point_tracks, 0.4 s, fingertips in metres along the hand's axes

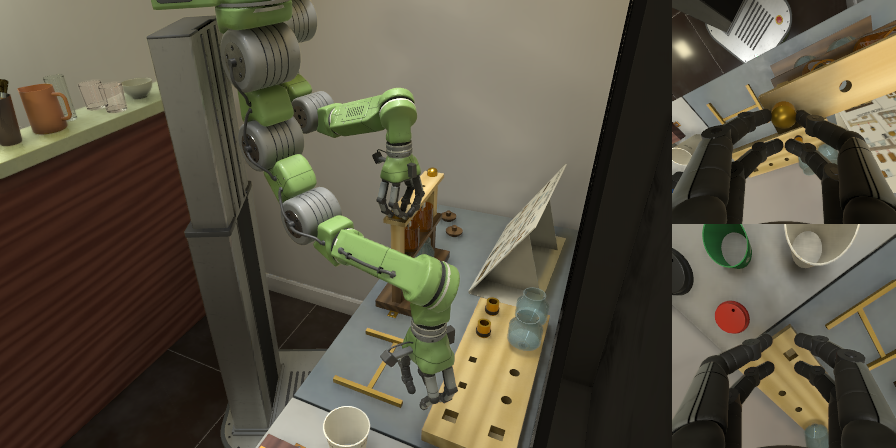R 167 311 921, 6 86 51, -44 -43 79, 24, tips 19 -20 146, 18 20 147, -18 20 146, -18 -20 147. L 161 -30 1210, 10 88 46, 81 -34 48, 24, tips 18 19 147, 18 -21 147, -18 -8 143, -18 9 143. Base. Camera 878, -6 -86 -51
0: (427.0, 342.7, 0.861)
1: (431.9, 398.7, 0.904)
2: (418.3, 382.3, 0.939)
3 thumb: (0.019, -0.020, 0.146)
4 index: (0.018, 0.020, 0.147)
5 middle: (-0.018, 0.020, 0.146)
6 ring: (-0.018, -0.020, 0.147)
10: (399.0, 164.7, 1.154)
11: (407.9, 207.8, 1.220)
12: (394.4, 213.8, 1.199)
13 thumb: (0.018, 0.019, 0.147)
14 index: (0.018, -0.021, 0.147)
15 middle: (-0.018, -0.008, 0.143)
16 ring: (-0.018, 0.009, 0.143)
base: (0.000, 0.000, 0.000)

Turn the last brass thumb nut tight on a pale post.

0: (427.0, 342.8, 0.861)
1: (431.9, 398.8, 0.904)
2: (418.3, 382.4, 0.938)
10: (395.7, 165.0, 1.153)
11: (401.0, 212.0, 1.204)
12: (389.3, 210.9, 1.212)
13 thumb: (0.018, 0.010, 0.144)
14 index: (0.018, -0.010, 0.143)
